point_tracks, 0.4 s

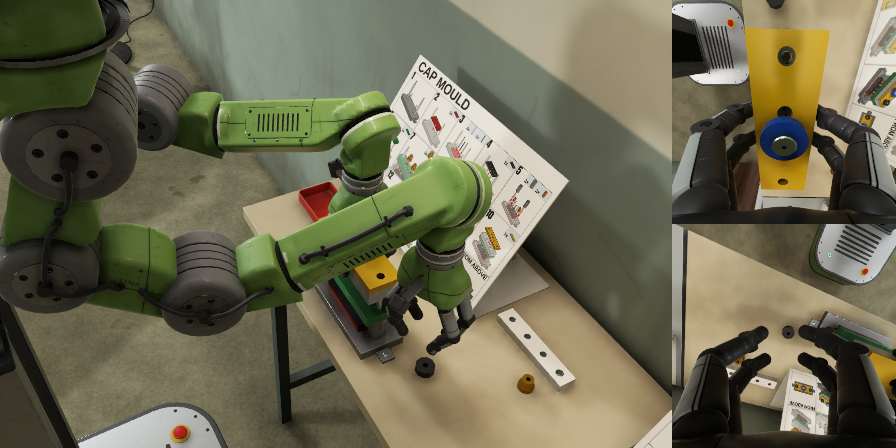R 125 147 957, -2 73 68, -77 -45 45, 33, tips 18 -24 147, 18 24 147, -18 24 146, -18 -24 147. L 35 50 1088, -2 73 68, 89 -30 35, 49, tips 18 33 146, 18 -32 146, -18 -32 146, -18 33 146. Base. Camera 920, 2 -73 -68
0: (434.7, 269.6, 0.875)
1: (439.8, 337.8, 0.945)
2: (408.7, 318.4, 0.969)
3: (0.018, -0.024, 0.147)
4: (0.018, 0.024, 0.147)
5: (-0.018, 0.024, 0.146)
6: (-0.018, -0.024, 0.147)
10: (360.3, 198.0, 1.006)
11: (375.6, 247.9, 1.100)
12: (337.6, 261.5, 1.077)
13: (0.018, 0.033, 0.146)
14: (0.018, -0.032, 0.146)
15: (-0.018, -0.032, 0.146)
16: (-0.018, 0.033, 0.146)
base: (0.000, 0.000, 0.000)

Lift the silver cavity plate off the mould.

0: (429.9, 259.8, 0.875)
1: (435.5, 328.7, 0.946)
2: (404.5, 309.5, 0.969)
4: (0.018, 0.024, 0.146)
5: (-0.018, 0.025, 0.146)
6: (-0.018, -0.025, 0.146)
10: (359.7, 174.0, 0.983)
11: (371.1, 228.6, 1.074)
12: (340.6, 239.1, 1.055)
13: (0.018, -0.003, 0.132)
14: (0.018, 0.016, 0.122)
15: (-0.018, 0.016, 0.122)
16: (-0.018, -0.016, 0.123)
